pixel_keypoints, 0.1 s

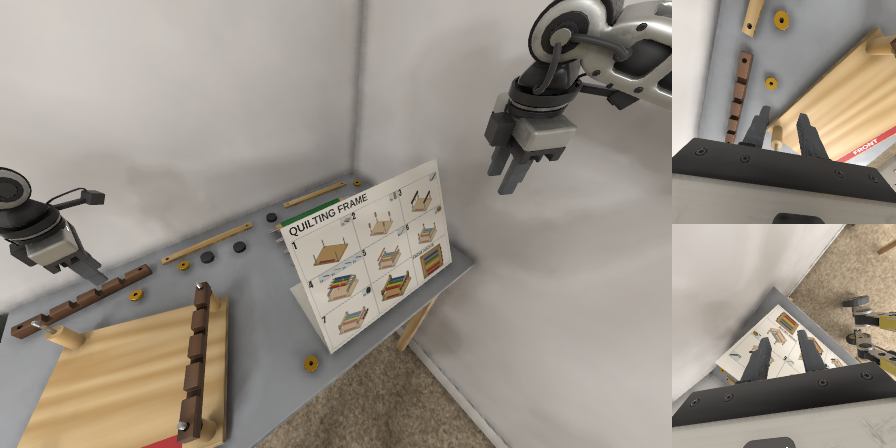R 283 -79 402, 18 62 76, -3 78 -62, 38. L -487 96 476, 0 71 71, 74 47 -47, 38. Base. Head 0 45. Camera 560, 0 -71 -71

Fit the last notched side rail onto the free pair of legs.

R695326501 L183508530240580524236555526 B500500500
